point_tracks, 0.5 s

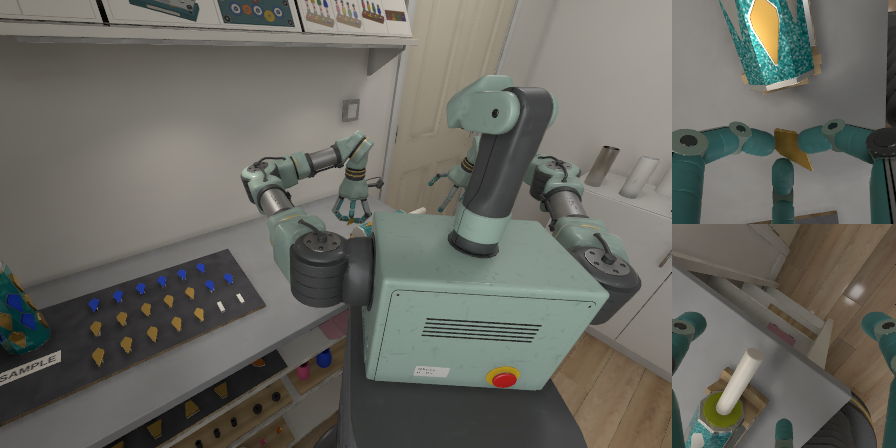R 418 -104 1177, -27 61 74, 54 73 -41, 138, tips 0 -77 147, 67 39 147, -67 39 147. L 47 -13 982, -6 85 53, 79 36 -49, 20, tips 0 21 133, 14 -9 133, -13 -9 132. Base. Camera 659, 5 -84 -54
0: (462.1, 173.0, 1.088)
1: (430.2, 181.9, 1.209)
2: (458.6, 210.8, 1.145)
3: (0.000, -0.077, 0.147)
4: (0.067, 0.039, 0.147)
5: (-0.067, 0.039, 0.147)
10: (353.1, 184.9, 0.919)
11: (354.9, 221.3, 0.973)
12: (344.8, 216.9, 0.992)
13: (0.000, 0.021, 0.133)
14: (0.014, -0.009, 0.133)
15: (-0.013, -0.009, 0.132)
base: (0.000, 0.000, 0.000)

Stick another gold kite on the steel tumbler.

0: (462.3, 173.0, 1.088)
1: (430.4, 182.0, 1.209)
2: (458.7, 210.7, 1.145)
3: (0.000, -0.077, 0.146)
4: (0.066, 0.039, 0.146)
5: (-0.066, 0.038, 0.146)
10: (387.8, 180.9, 1.005)
11: (385.1, 214.1, 1.061)
12: (380.8, 210.8, 1.079)
13: (0.000, 0.014, 0.129)
14: (0.011, -0.004, 0.130)
15: (-0.013, -0.004, 0.131)
